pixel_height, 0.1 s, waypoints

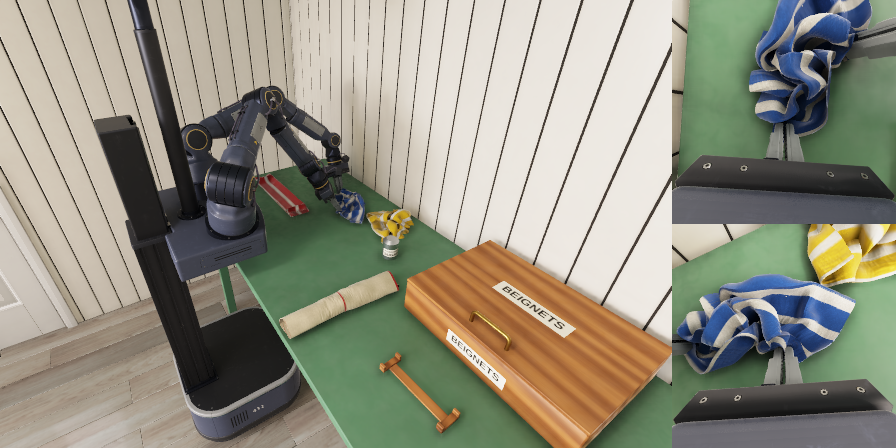R 3 773 1315, 49 87 7, 14 0 -99, 3. L 11 774 1468, 17 95 -26, -85 1 -53, 3. Base. Camera 794, 0 55 84, 100 1 0

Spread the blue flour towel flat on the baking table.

R336204036501500500501 L338186035500500501501 B500500500
